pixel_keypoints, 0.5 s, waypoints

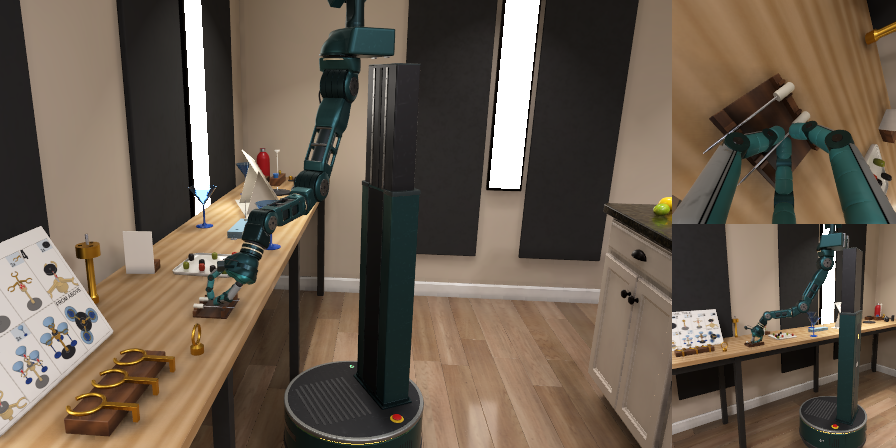R -321 202 1431, -62 74 25, -31 -53 79, 5, tips 0 -8 152, 14 8 152, -7 4 153. Base. Camera 593, 1 -97 -25

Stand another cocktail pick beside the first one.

R406550496381601499380595494t500503498i497499499m504498498
